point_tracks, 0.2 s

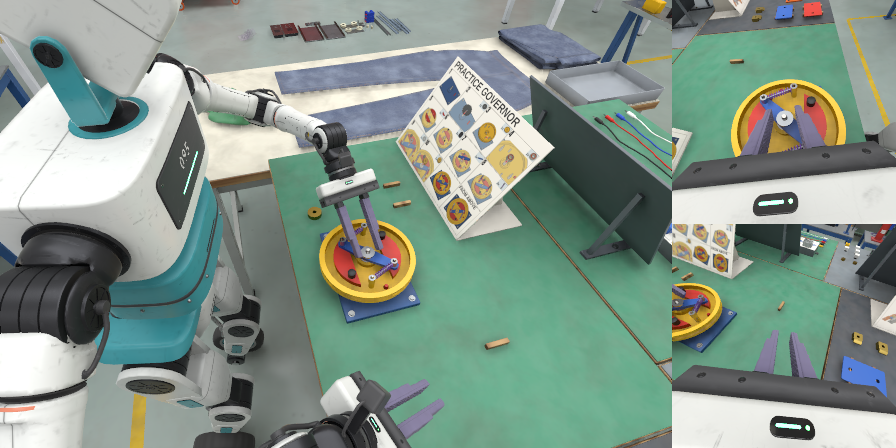R 135 258 539, 67 6 74, 54 64 -55, 21. L 72 54 813, 33 94 5, -91 33 -27, 41. Base. Camera 735, 0 -65 -76
0: (378.3, 425.3, 0.451)
1: (416.4, 384.6, 0.550)
2: (435.3, 409.6, 0.528)
10: (349.5, 196.5, 0.807)
11: (354.8, 252.0, 0.805)
12: (378.8, 242.6, 0.821)
base: (0.000, 0.000, 0.000)

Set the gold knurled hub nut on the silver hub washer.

10: (349.3, 193.2, 0.800)
11: (354.7, 249.2, 0.798)
12: (378.8, 239.7, 0.814)
